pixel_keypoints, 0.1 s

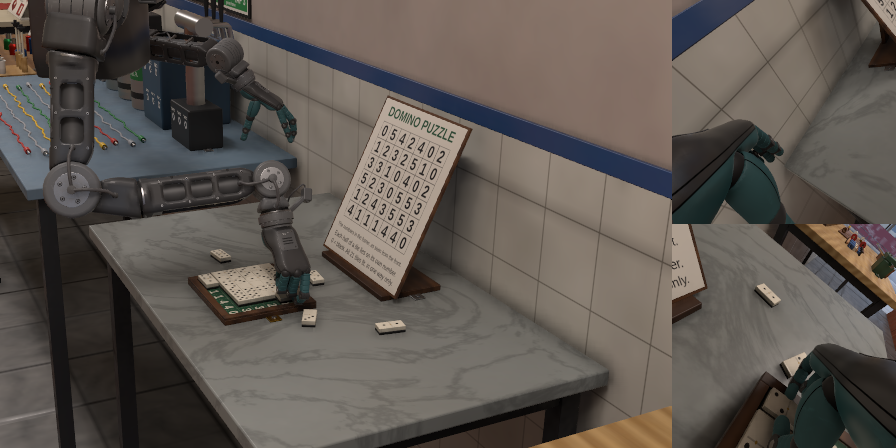R -87 139 1794, -13 87 47, 46 48 -75, 11, tips 18 29 106, 18 65 108, 6 44 63, -10 42 56. L -170 -217 2372, -2 94 34, -100 -4 5, 96, tips 15 12 123, 21 -106 124, 4 -106 125, -13 -107 122. Camera 755, 2 -94 -34

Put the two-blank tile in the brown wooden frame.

R462530498451604498455613503t500506498i501494497m500500500r500500500 L431298500
